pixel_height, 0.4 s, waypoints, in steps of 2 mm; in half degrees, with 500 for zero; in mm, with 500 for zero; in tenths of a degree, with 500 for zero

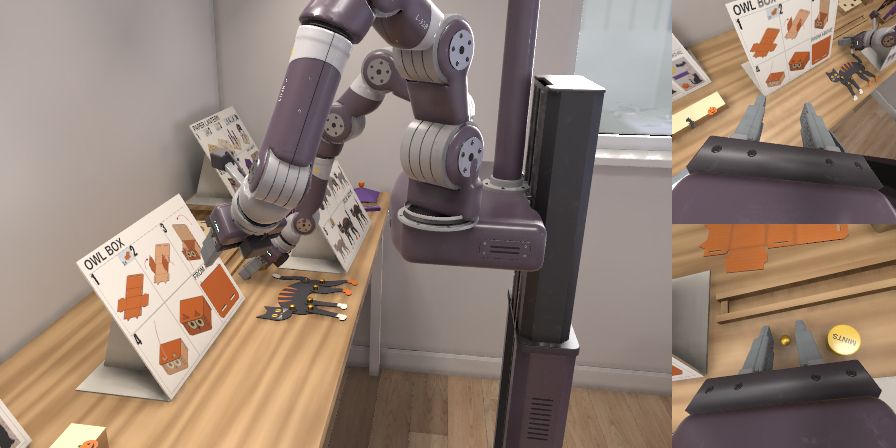R -234 657 1482, -71 69 14, 19 0 98, 33. L -164 345 854, -43 67 60, 81 0 58, 50. Base. Camera 1478, 0 33 94, 100 0 0

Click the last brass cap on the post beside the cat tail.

R247270411500500500467 L226249567 B500500500
